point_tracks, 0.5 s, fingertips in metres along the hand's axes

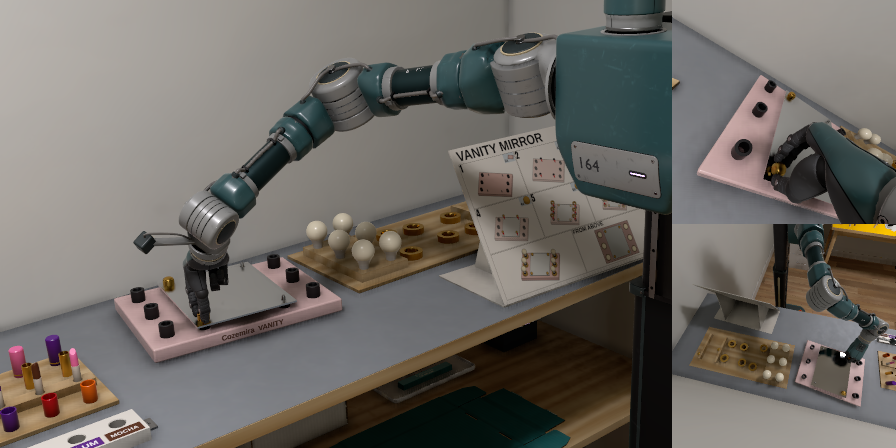R -230 150 1520, 7 95 32, -31 -29 91, 15, tips 14 30 125, 24 59 125, 6 60 126, -10 43 56, -22 42 51. Base. Camera 677, -7 -94 -32
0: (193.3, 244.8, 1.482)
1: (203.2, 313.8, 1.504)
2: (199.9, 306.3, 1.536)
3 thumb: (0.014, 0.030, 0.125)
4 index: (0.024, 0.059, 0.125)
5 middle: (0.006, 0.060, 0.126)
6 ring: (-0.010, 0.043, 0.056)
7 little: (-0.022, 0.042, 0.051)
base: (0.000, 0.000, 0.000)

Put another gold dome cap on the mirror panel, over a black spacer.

0: (193.5, 246.4, 1.483)
1: (202.7, 313.7, 1.512)
2: (200.8, 309.3, 1.530)
3 thumb: (0.015, 0.035, 0.124)
4 index: (0.024, 0.058, 0.125)
5 middle: (0.006, 0.057, 0.125)
6 ring: (-0.010, 0.042, 0.057)
7 little: (-0.022, 0.041, 0.051)
